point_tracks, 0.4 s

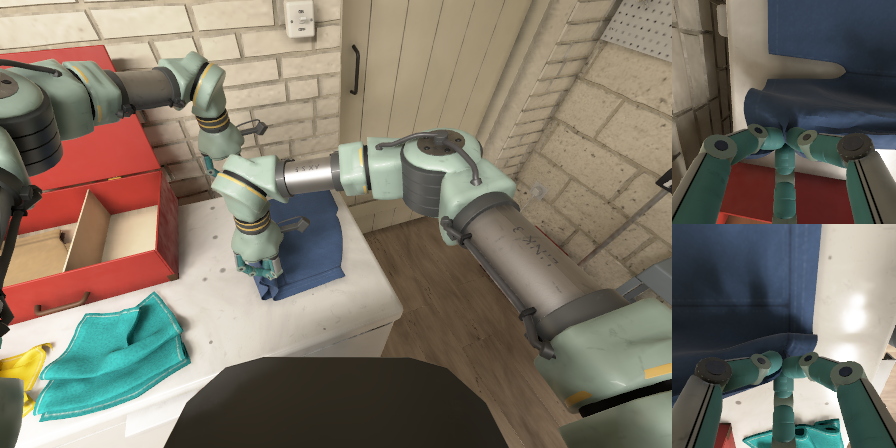R -151 99 613, -5 68 74, -14 72 -67, 0, tips 0 -11 144, 4 4 141, -7 3 142. L -250 -116 702, -5 56 82, 82 49 -29, 2, tips 0 11 144, 8 -4 143, -8 -4 143. Base. Head 0 48. Camera 603, 1 -67 -75
0: (255.5, 233.0, 0.525)
1: (265.4, 265.8, 0.620)
2: (262.4, 273.6, 0.607)
3: (0.000, -0.011, 0.144)
4: (0.004, 0.004, 0.141)
5: (-0.007, 0.003, 0.142)
10: (218.4, 135.3, 0.603)
11: (235.7, 177.5, 0.698)
12: (229.1, 173.4, 0.705)
13: (0.000, 0.011, 0.144)
14: (0.008, -0.004, 0.143)
15: (-0.008, -0.004, 0.143)
base: (0.000, 0.000, 0.000)
head: (0.001, 0.839)

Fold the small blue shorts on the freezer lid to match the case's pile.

0: (261.1, 231.9, 0.527)
1: (270.6, 262.1, 0.627)
2: (265.7, 275.5, 0.604)
3: (0.000, 0.010, 0.131)
4: (-0.015, -0.008, 0.125)
5: (0.016, -0.009, 0.124)
10: (223.6, 134.2, 0.605)
11: (241.4, 177.6, 0.699)
12: (231.3, 171.3, 0.709)
13: (0.000, -0.008, 0.132)
14: (-0.016, 0.009, 0.124)
15: (0.016, 0.009, 0.124)
base: (0.034, -0.093, 0.001)
